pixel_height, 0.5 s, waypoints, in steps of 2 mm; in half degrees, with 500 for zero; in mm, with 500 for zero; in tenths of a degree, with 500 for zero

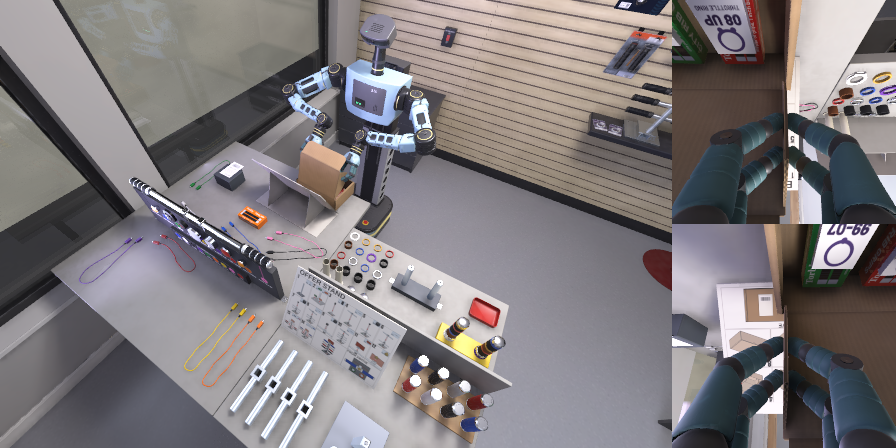R -134 966 1194, -45 67 -59, 80 0 -61, 0, tips 19 -5 132, 19 8 131, -19 8 130, -19 -6 131. L 62 966 1051, -42 68 -61, 82 -1 -58, 0, tips 19 8 131, 19 -6 131, -19 -6 130, -19 8 130. Base. Camera 1930, 2 79 62, 100 -3 0

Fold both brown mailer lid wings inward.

R310162457450498537500t500511495i500484492m500482491r500517492 L346180456450502537501t500488494i500518491m500514493r500483492 B500500500
